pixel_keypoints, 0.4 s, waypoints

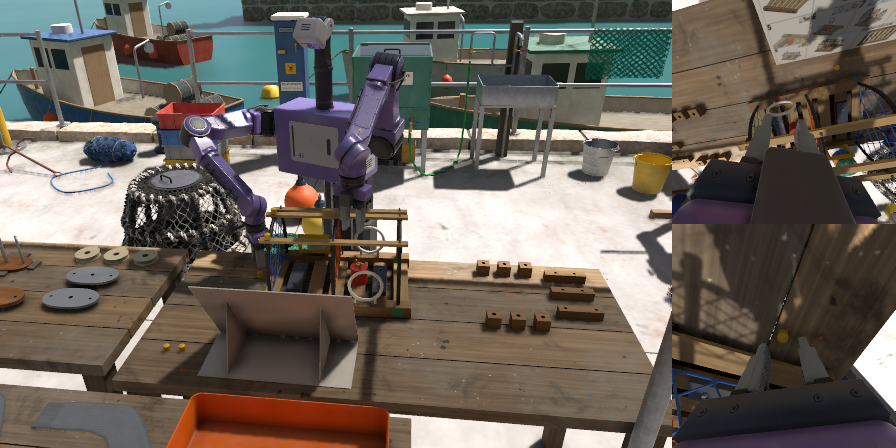R -268 127 1870, 2 89 46, -41 -41 81, 40. L 46 6 1471, 3 89 46, -87 -21 45, 34. Base. Camera 1033, -2 -89 -46

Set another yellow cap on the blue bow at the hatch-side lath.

R420525510 L515441500 B500500500
